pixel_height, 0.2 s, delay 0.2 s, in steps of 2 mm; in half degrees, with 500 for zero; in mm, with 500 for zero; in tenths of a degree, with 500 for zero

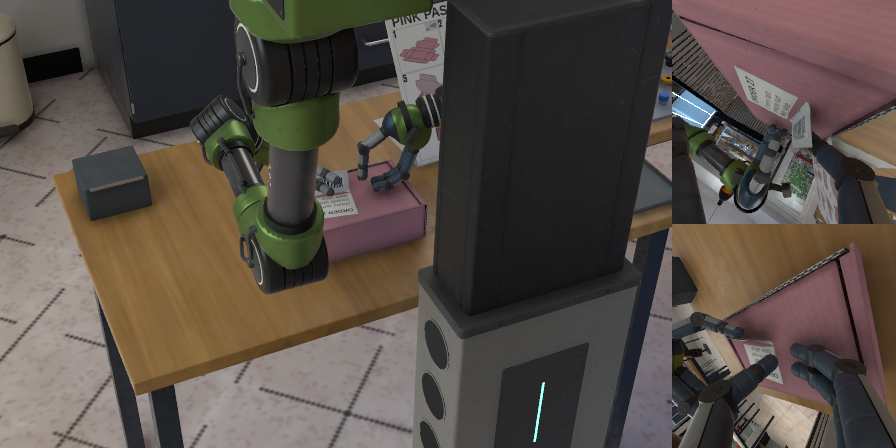R 48 1107 1551, -56 81 -18, 82 58 3, 13, tips 0 -15 146, 12 15 147, -12 15 147. L -40 1100 1539, 83 56 -1, -26 40 88, 110, tips 0 27 149, 12 -100 131, -12 -100 131. Base. Camera 2009, -1 62 79, 100 1 0

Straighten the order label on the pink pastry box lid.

R370177448499499500499t500500500i500500500m500500500 L323178452509496515499t500500501i500501500m500500500 B500500500
